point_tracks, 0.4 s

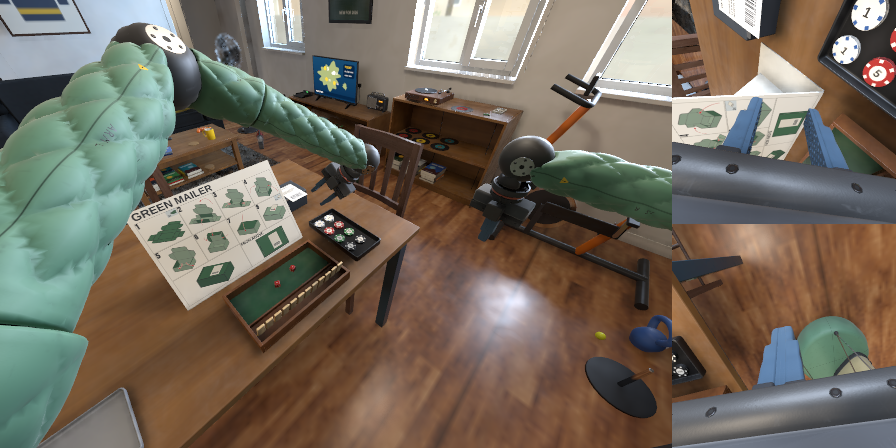R 377 29 626, 1 76 65, 65 50 -58, 0. L -57 -97 848, -68 45 57, 55 83 1, 45. Base. Head 0 40. Camera 643, 0 -76 -65
0: (504.3, 195.0, 0.547)
1: (479.5, 232.2, 0.631)
2: (487.3, 236.4, 0.620)
10: (342.9, 175.2, 0.779)
11: (323.6, 202.6, 0.848)
12: (313.2, 187.0, 0.848)
base: (0.000, 0.000, 0.000)
head: (-0.002, 0.700)

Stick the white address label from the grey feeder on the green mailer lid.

0: (504.1, 195.0, 0.548)
1: (479.3, 232.2, 0.632)
2: (487.1, 236.4, 0.620)
10: (328.4, 173.6, 0.859)
11: (312.0, 198.7, 0.929)
12: (302.5, 184.4, 0.928)
